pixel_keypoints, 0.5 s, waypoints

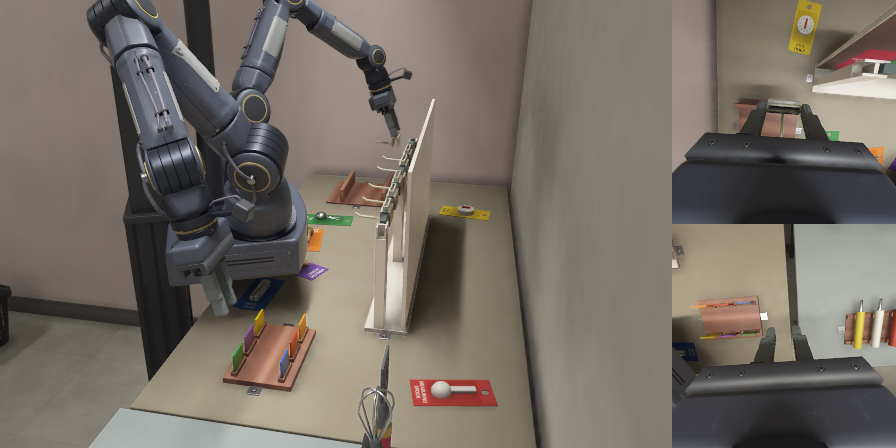R -174 122 958, 25 91 33, -21 39 -90, 24. L 178 -285 1864, 34 89 31, -21 40 -89, 49. Base. Camera 717, 0 -92 -40

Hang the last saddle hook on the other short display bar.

R363511500393605500383626500 L556267394568333399571327393 B500500500
